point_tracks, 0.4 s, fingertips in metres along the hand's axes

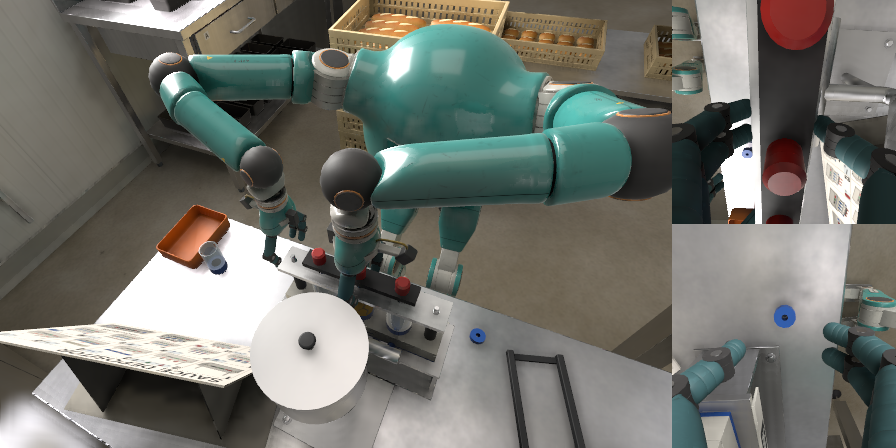R -105 51 823, 9 63 77, 42 -72 54, 63, tips 0 -41 145, 12 39 146, -12 40 147. L 40 97 613, 9 63 77, -43 72 -54, 45, tips 0 31 145, 12 -31 146, -12 -31 146. Base. Camera 765, -9 -63 -77
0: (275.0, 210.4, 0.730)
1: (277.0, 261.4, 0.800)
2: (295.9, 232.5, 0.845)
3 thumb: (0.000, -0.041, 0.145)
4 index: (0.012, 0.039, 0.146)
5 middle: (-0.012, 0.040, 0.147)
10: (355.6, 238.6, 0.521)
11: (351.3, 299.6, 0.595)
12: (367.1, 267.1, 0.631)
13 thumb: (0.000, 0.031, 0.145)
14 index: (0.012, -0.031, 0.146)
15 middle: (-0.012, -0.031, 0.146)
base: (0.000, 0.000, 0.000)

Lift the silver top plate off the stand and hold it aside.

0: (273.6, 205.4, 0.719)
1: (275.7, 257.5, 0.789)
2: (294.9, 228.5, 0.834)
3 thumb: (0.000, -0.040, 0.145)
4 index: (0.012, 0.040, 0.146)
5 middle: (-0.012, 0.041, 0.147)
10: (352.9, 209.0, 0.474)
11: (350.5, 275.3, 0.552)
12: (363.9, 249.1, 0.580)
13 thumb: (0.000, -0.008, 0.127)
14 index: (0.012, 0.002, 0.134)
15 middle: (-0.012, 0.001, 0.136)
